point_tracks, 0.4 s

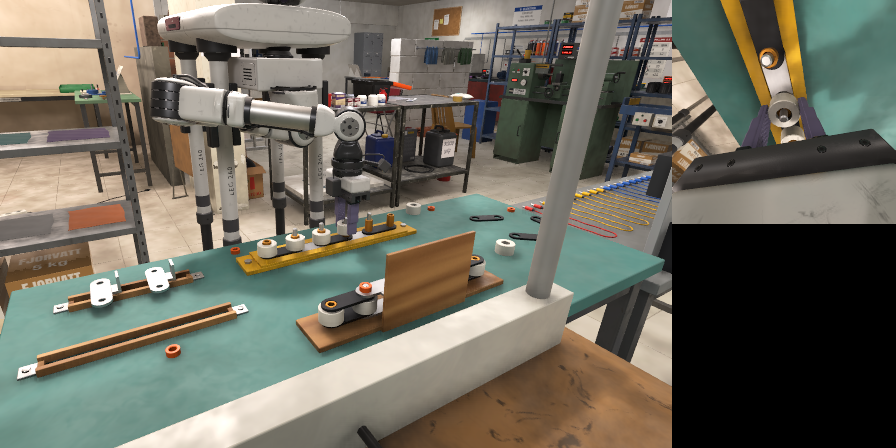R 22 3 920, -2 93 38, 51 33 -79, 39. Base. Camera 399, 2 -92 -38
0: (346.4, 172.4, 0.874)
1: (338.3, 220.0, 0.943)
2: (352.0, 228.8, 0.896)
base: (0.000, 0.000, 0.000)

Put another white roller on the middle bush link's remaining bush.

0: (346.4, 176.6, 0.878)
1: (339.5, 224.4, 0.942)
2: (350.8, 231.8, 0.904)
